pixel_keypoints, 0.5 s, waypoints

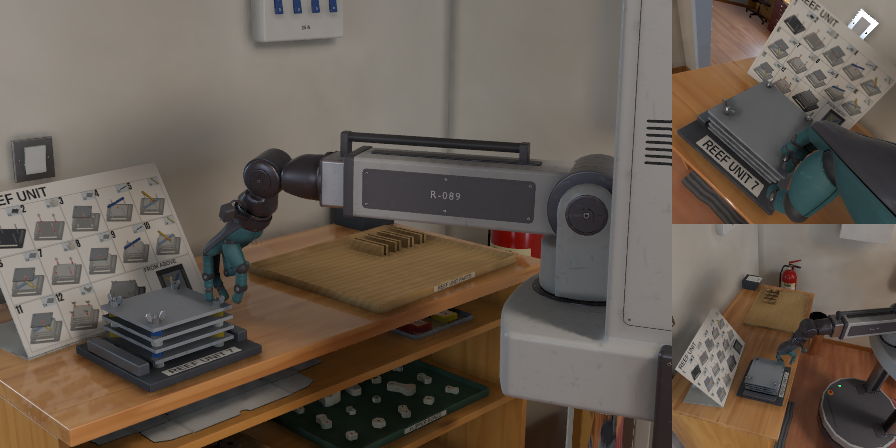R -183 119 1556, 9 99 10, -75 0 66, 37, tips 15 27 122, 22 90 123, 5 68 123, -9 31 78, -19 32 70. Base. Camera 627, -1 -97 -25

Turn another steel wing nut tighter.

R387499500403606497381602501t500500500i491506497m502500500r501500500l500500500 B500500500
